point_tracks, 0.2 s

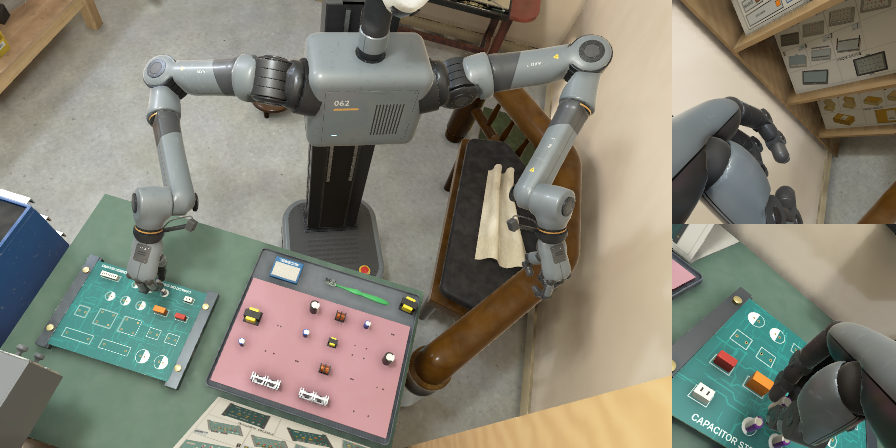R -432 140 1100, -8 49 87, -28 82 -49, 2, tips 17 36 123, 24 55 124, 6 55 124, -13 42 57. L 478 141 1096, -8 50 86, -36 -82 44, 11, tips 17 -28 107, 26 -65 109, 6 -44 75, -13 -40 66. Base. Camera 1164, 8 -49 -87
0: (143.7, 259.6, 0.996)
1: (160.1, 276.3, 1.106)
2: (155.7, 284.4, 1.094)
3: (0.017, 0.036, 0.123)
4: (0.024, 0.055, 0.124)
5: (0.006, 0.055, 0.124)
6: (-0.013, 0.042, 0.057)
10: (556.5, 259.8, 0.993)
11: (528.0, 275.4, 1.103)
12: (534.9, 286.4, 1.089)
13: (0.017, -0.028, 0.107)
14: (0.026, -0.065, 0.109)
15: (0.006, -0.044, 0.075)
16: (-0.013, -0.040, 0.066)
base: (0.000, 0.000, 0.000)

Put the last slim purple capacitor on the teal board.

0: (123.9, 254.0, 1.007)
1: (141.8, 271.4, 1.116)
2: (137.8, 278.6, 1.106)
3: (0.019, 0.050, 0.118)
4: (0.024, 0.049, 0.122)
5: (0.006, 0.047, 0.120)
6: (-0.013, 0.041, 0.057)
10: (556.5, 259.9, 0.993)
11: (528.0, 275.4, 1.103)
12: (535.0, 286.6, 1.089)
13: (0.017, -0.028, 0.108)
14: (0.026, -0.066, 0.109)
